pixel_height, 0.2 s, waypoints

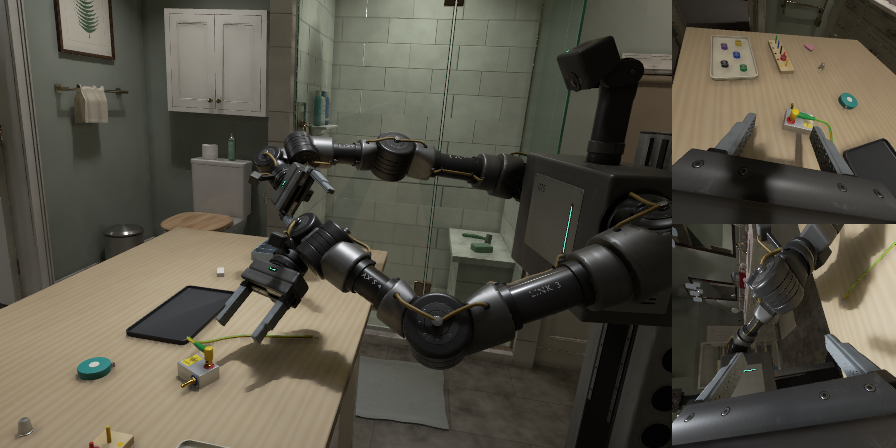R -36 230 958, 54 36 -76, -48 88 8, 110. L -140 369 691, -49 57 -66, -80 -1 59, 76. Camera 454, 1 26 97, 100 -5 0

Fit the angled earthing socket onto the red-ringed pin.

R313211224500500500500 L249319100499499499534
